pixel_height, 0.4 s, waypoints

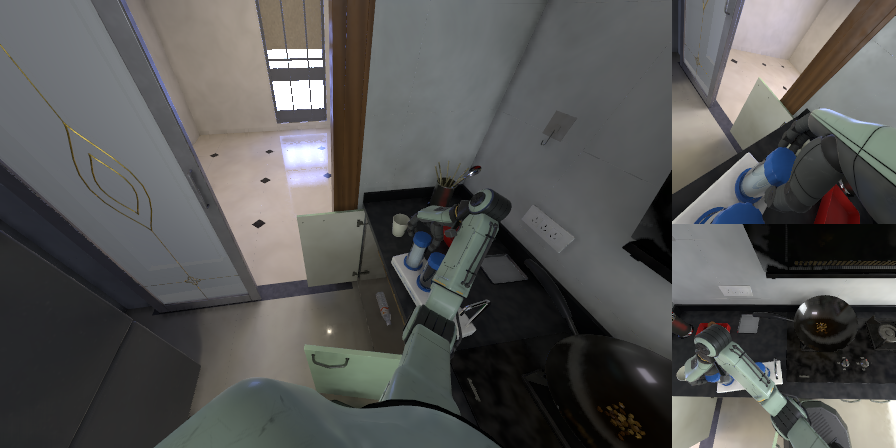R 304 585 532, 0 100 1, -50 -1 87, 64, tips 19 14 149, 31 98 150, 8 97 150, -13 48 80. Base. Camera 766, 0 69 72, 100 0 0

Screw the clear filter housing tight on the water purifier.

R422238181499463500491t500505500i500495500m500495500r500500500 B500500500
